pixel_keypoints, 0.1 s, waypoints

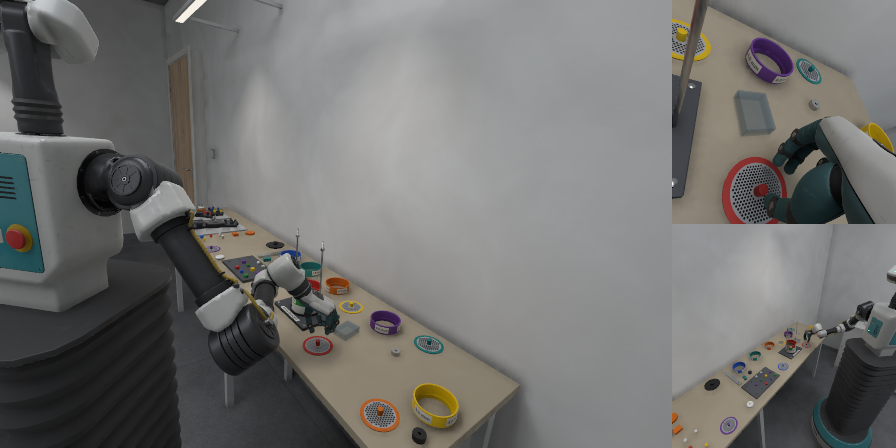R -48 310 955, -6 96 27, 99 3 14, 28, tips 15 25 124, 24 68 125, 6 68 125, -10 40 66, -22 39 60. Base. Camera 609, 7 -96 -26

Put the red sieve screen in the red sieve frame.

R484608503476663504489662503t500500500i500500500m500500500r500500500l500500500 B500500500
